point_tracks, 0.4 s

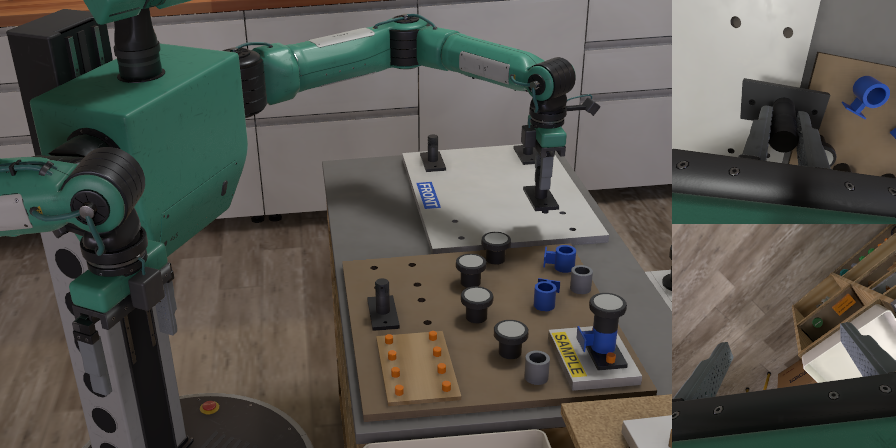R -229 146 1028, 5 87 48, 46 -45 77, 110. L 409 -88 1779, 4 88 48, 6 47 -88, 24. Base. Camera 942, -5 -87 -48
0: (117.1, 261.5, 0.970)
1: (97.2, 384.5, 0.978)
2: (168.9, 320.7, 1.078)
10: (546.0, 122.2, 1.722)
11: (544.6, 183.5, 1.760)
12: (538.7, 174.0, 1.799)
base: (0.000, 0.000, 0.000)

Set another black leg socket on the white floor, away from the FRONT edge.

0: (117.3, 261.3, 0.970)
1: (97.5, 384.3, 0.978)
2: (169.2, 320.6, 1.078)
10: (562.1, 129.3, 1.776)
11: (560.1, 187.4, 1.819)
12: (555.4, 180.2, 1.848)
